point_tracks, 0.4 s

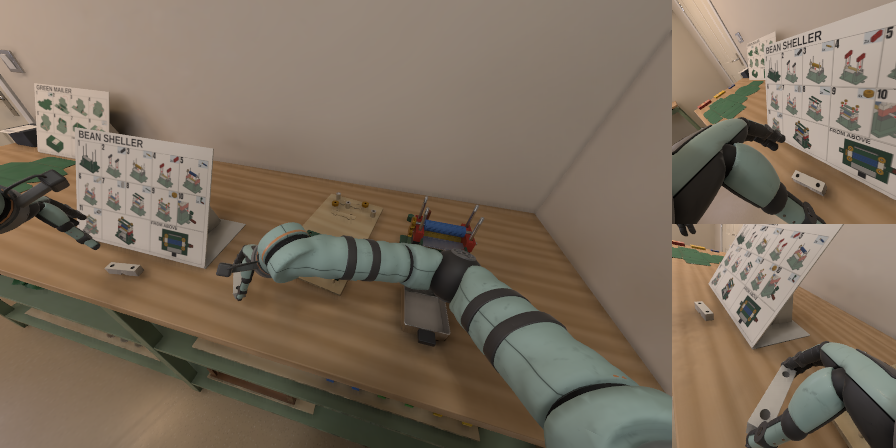R -200 115 475, -51 76 41, -33 -61 73, 72, tips 13 -1 105, 20 85 106, 5 82 105. L -458 13 411, 14 54 83, 78 45 -43, 81, tips 13 11 103, 21 -89 104, 5 -90 105. Base. Camera 476, 4 -78 -63
0: (260.7, 235.6, 0.426)
1: (239.8, 296.3, 0.441)
2: (238.9, 261.8, 0.508)
3: (0.013, -0.001, 0.105)
4: (0.020, 0.085, 0.106)
5: (0.005, 0.082, 0.105)
10: (-9.2, 184.9, 0.312)
11: (92.0, 243.7, 0.390)
12: (74.8, 217.8, 0.433)
13: (0.013, 0.011, 0.103)
14: (0.021, -0.089, 0.104)
15: (0.005, -0.090, 0.105)
base: (0.000, 0.000, 0.000)

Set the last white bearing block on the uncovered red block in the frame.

0: (260.7, 235.6, 0.426)
1: (239.7, 293.1, 0.447)
2: (239.0, 264.2, 0.503)
3: (0.014, 0.019, 0.106)
4: (0.020, 0.076, 0.108)
5: (0.005, 0.071, 0.105)
10: (6.5, 212.6, 0.346)
11: (106.7, 249.5, 0.442)
12: (72.3, 234.2, 0.465)
15: (0.006, -0.090, 0.105)
